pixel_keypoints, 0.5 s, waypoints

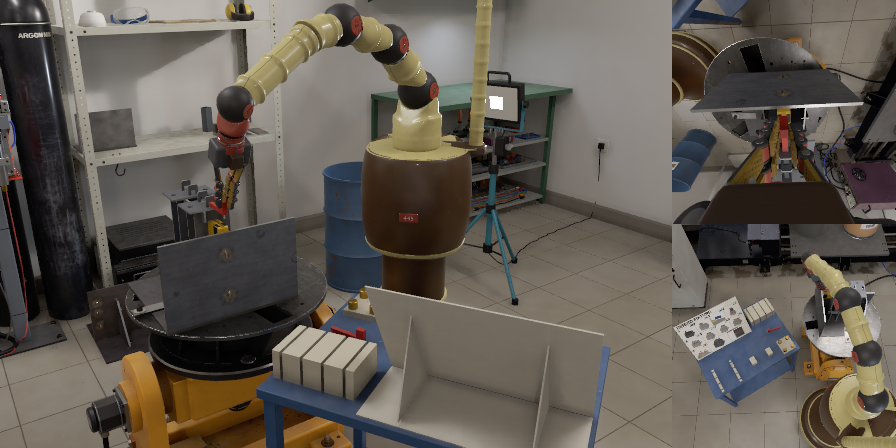R -284 -62 1586, -20 76 62, -84 20 -51, 13. Base. Camera 1439, -1 -94 -34

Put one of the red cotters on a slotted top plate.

R390403506390460504382461508 B500500500
